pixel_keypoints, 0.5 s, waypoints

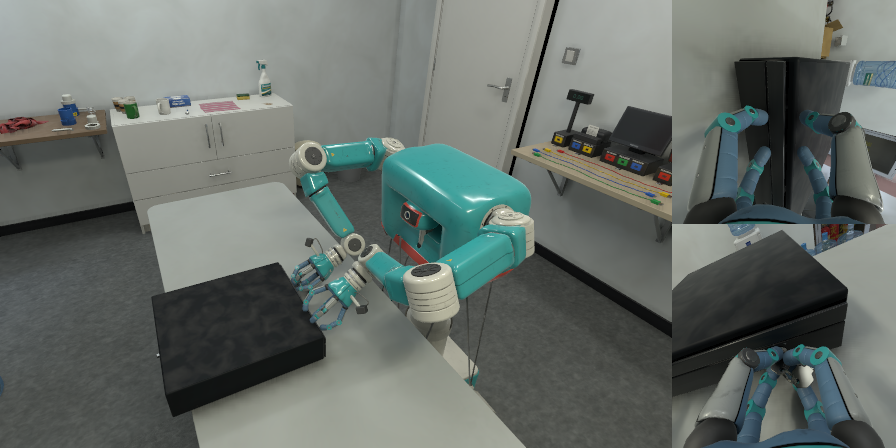R -123 183 1188, -82 57 -11, 16 41 90, 6, tips 0 -11 124, 8 0 118, 0 9 119, -9 0 122. L -54 242 1024, -74 68 -4, -2 -8 -100, 49, tips 0 32 123, 32 0 123, 0 -31 123, -31 0 123. Base. Camera 824, 2 -85 -52

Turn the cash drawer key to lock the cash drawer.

R491554500459589503460590496t500522485i482500488m500483488r524500482 L512590499477641495479633503t500500500i499500500m500500500r500500501 B500500500
